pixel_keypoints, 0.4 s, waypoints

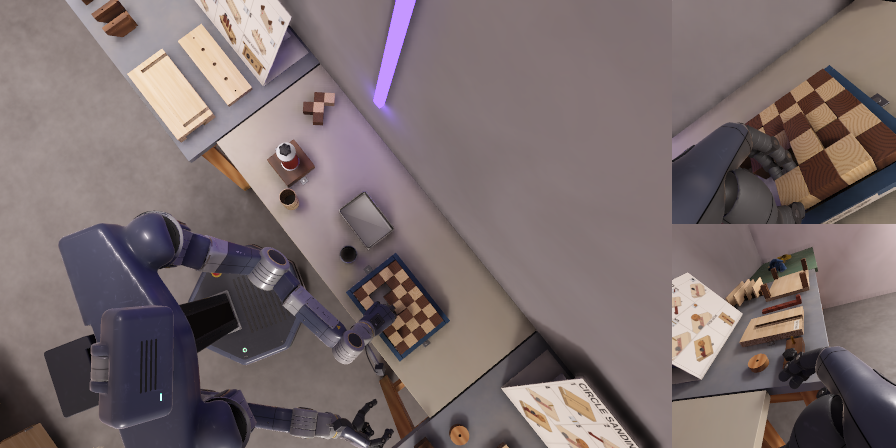R 126 548 1271, 73 -31 61, 44 89 -8, 74, tips 15 2 124, 24 91 126, 6 91 125, -10 41 66, -21 40 59. L 140 293 1381, 5 14 99, -79 62 -5, 27, tips 15 -24 125, 25 -66 126, 6 -67 125, -10 -43 56, -22 -41 51. Base. Camera 1457, 0 -9 -100

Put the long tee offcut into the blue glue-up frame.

R513825500535762500552812500t500500500i500500500m500500500l500500500 L546645507539645507548636506t504470490i496519493m500512496r500500500l500500500 B500500500
